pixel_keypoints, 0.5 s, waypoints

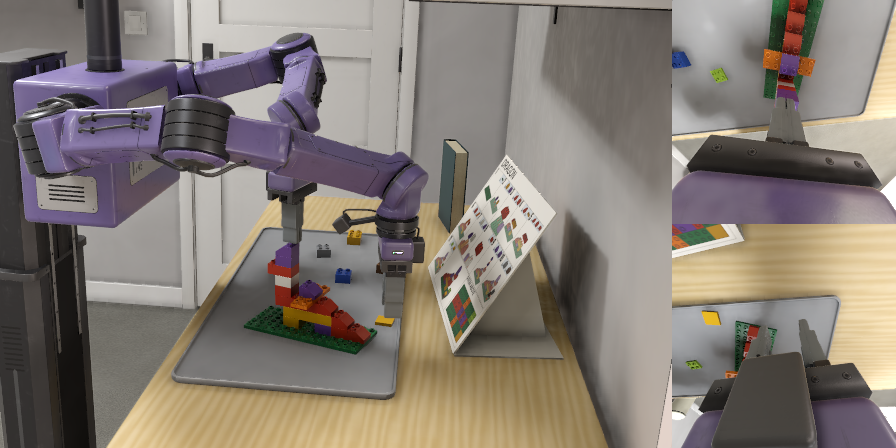R 92 132 1364, -3 95 31, 1 31 -95, 42. L -77 20 1468, -3 95 31, -43 27 -86, 0. Base. Camera 655, 3 -95 -31

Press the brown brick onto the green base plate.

R559517500554609500557631500 L457407497447512485464499510 B500500500
